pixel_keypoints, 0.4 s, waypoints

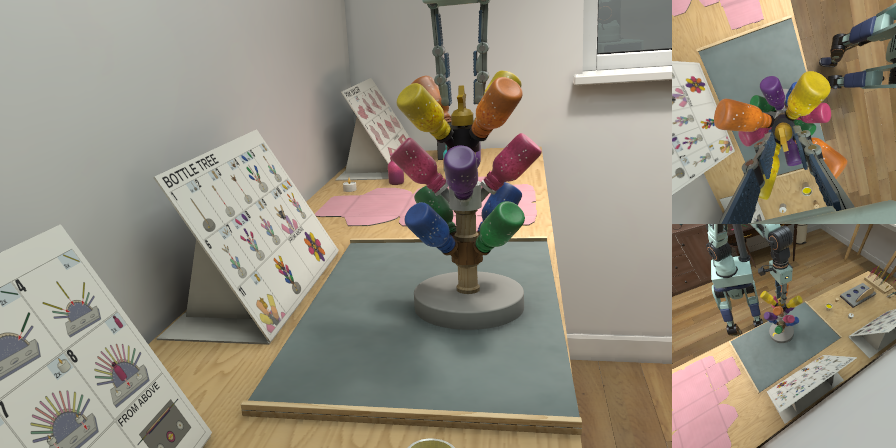R 182 -195 994, 9 96 28, 96 0 -28, 33. Base. Camera 458, -8 -96 -28

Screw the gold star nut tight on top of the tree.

R621162498608296472640287525 B500500500
